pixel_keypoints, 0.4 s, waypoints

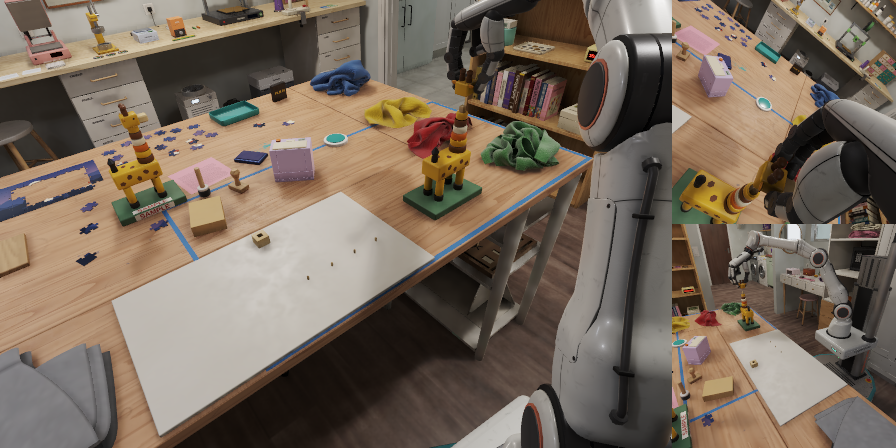R 284 -306 834, 4 76 65, -58 -51 64, 24, tips 20 39 177, 34 86 178, 9 84 178, -14 61 79, -31 59 72. Base. Camera 586, -7 -78 -63

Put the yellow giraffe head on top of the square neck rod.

R640216522634307525624301514t502526492i498487496m499490496r500500499l501499501 B500500500
